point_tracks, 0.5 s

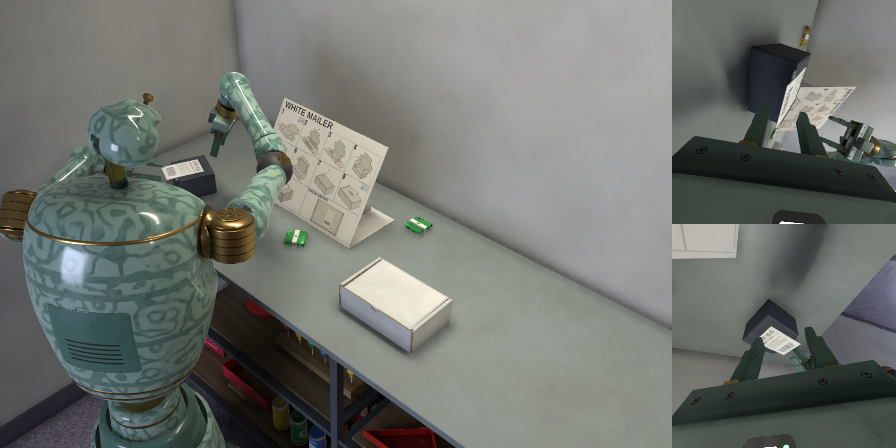R -341 -224 2045, -33 71 63, -18 60 -78, 56. L -538 -159 2139, 93 12 35, 28 -84 -46, 38. Base. Camera 2053, -1 -80 -60
0: (226.5, 112.1, 1.970)
1: (220.9, 138.8, 2.075)
2: (212.7, 152.5, 2.015)
10: (116.0, 164.7, 2.097)
11: (158.8, 162.1, 2.126)
12: (155.6, 178.8, 2.153)
base: (0.000, 0.000, 0.000)

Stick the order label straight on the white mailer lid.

0: (226.6, 112.2, 1.970)
1: (221.0, 138.9, 2.075)
2: (212.8, 152.6, 2.015)
10: (121.6, 164.1, 2.102)
11: (164.2, 161.3, 2.132)
12: (161.0, 178.0, 2.158)
